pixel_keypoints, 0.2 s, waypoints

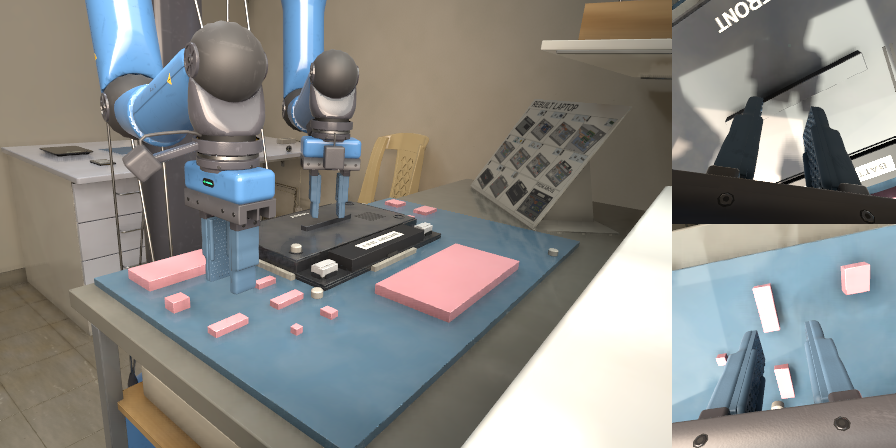R -118 56 505, -5 95 30, -76 -23 61, 34. L -15 -25 783, -5 96 29, 98 0 18, 34. Base. Camera 277, 5 -95 -30

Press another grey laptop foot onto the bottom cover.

R392416499410585500380563500 L525360704533446697508446697 B500500500
